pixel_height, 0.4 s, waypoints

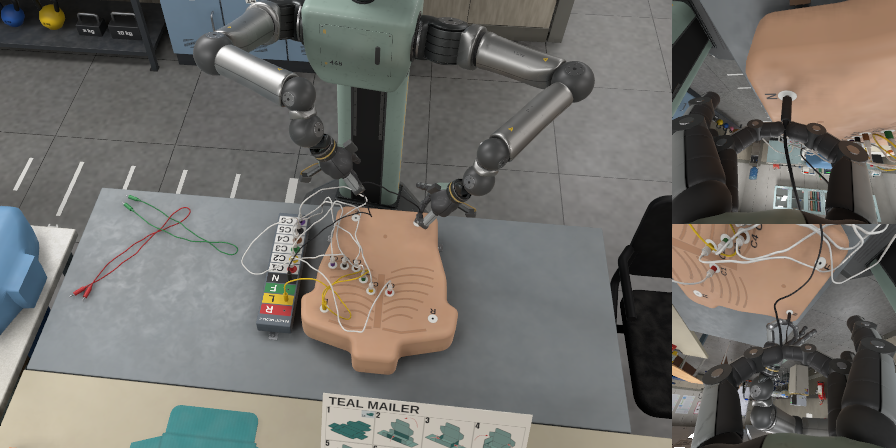R 31 1262 1048, 50 87 5, -31 13 94, 0, tips 0 -10 130, 23 77 145, 0 4 133, -23 78 146. L 194 1442 1091, -55 82 19, -30 2 -95, 1, tips 0 11 129, 23 -78 144, 0 -7 131, -23 -87 141. Base. Camera 1571, -2 81 59, 100 2 0

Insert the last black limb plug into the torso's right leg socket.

R358184308500500500500t500507495i500501500m500488491r500499500 L417216113501500500499t500477481i500500500m500534467r500498499 B500500500
